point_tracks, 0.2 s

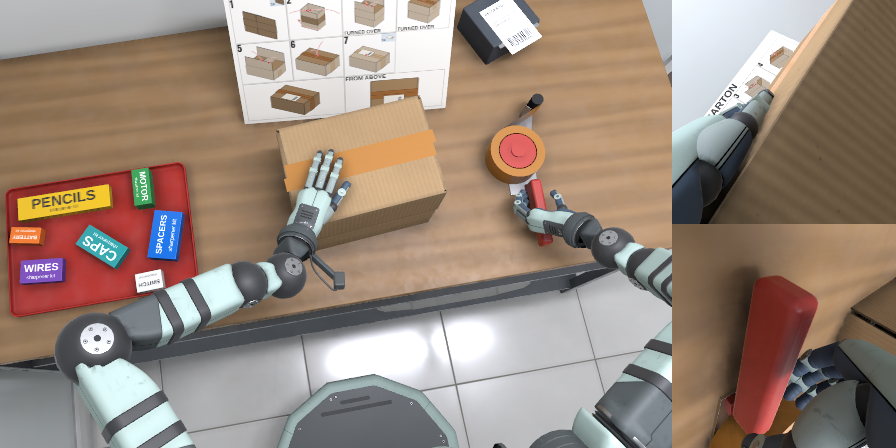R 398 -50 1232, 8 -68 72, -93 21 31, 41, tips 13 13 105, 17 67 105, 3 67 105, -10 68 102. L -22 -37 1124, 11 -16 98, -27 95 19, 26, tips 46 -87 63, 23 -121 80, 4 -130 84, -15 -123 81. Base. Camera 1222, 1 -26 -97
0: (549.0, 240.7, 1.145)
1: (555.2, 193.7, 1.223)
2: (523.0, 200.8, 1.242)
3: (0.013, 0.013, 0.105)
4: (0.017, 0.067, 0.105)
5: (0.003, 0.067, 0.105)
6: (-0.010, 0.068, 0.102)
10: (312.4, 211.9, 1.007)
11: (319.1, 214.2, 1.128)
12: (325.9, 189.7, 1.120)
13: (0.046, -0.087, 0.063)
14: (0.023, -0.121, 0.080)
15: (0.004, -0.130, 0.084)
16: (-0.015, -0.123, 0.081)
base: (0.000, 0.000, 0.000)

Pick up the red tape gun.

0: (545.7, 243.1, 1.165)
1: (552.3, 196.7, 1.242)
2: (520.1, 203.7, 1.262)
3: (0.013, 0.012, 0.105)
4: (0.017, 0.067, 0.106)
10: (312.8, 212.1, 1.016)
11: (318.5, 215.8, 1.137)
12: (325.1, 193.4, 1.131)
13: (0.047, -0.086, 0.064)
14: (0.023, -0.115, 0.086)
15: (0.003, -0.125, 0.089)
16: (-0.014, -0.118, 0.086)
